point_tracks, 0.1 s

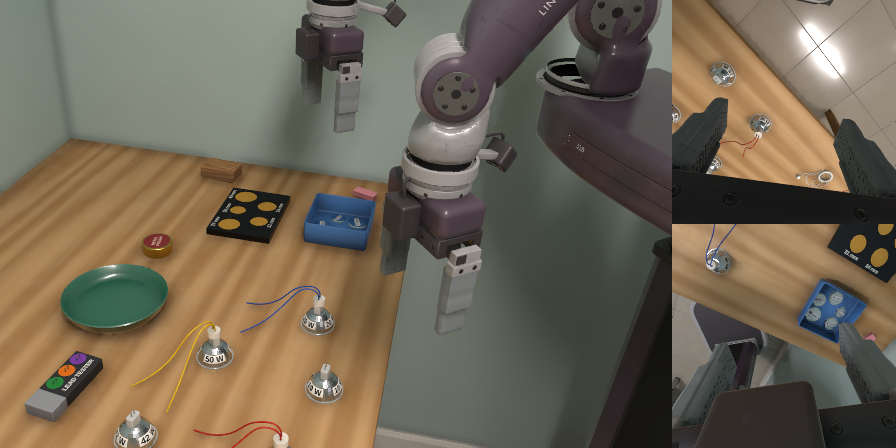R -12 -163 971, -6 85 53, -45 -49 74, 94. L 86 67 699, -6 85 53, 45 49 -74, 94. Camera 654, 6 -85 -53
0: (331.2, 22.8, 0.907)
1: (345.1, 123.2, 0.928)
2: (309.1, 93.5, 1.013)
10: (435.4, 185.1, 0.635)
11: (451.8, 321.9, 0.656)
12: (390.6, 258.7, 0.741)

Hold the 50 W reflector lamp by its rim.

0: (330.6, 37.9, 0.918)
1: (344.3, 136.9, 0.939)
2: (308.8, 106.3, 1.023)
10: (431.9, 204.4, 0.646)
11: (448.0, 338.3, 0.667)
12: (388.1, 274.1, 0.752)
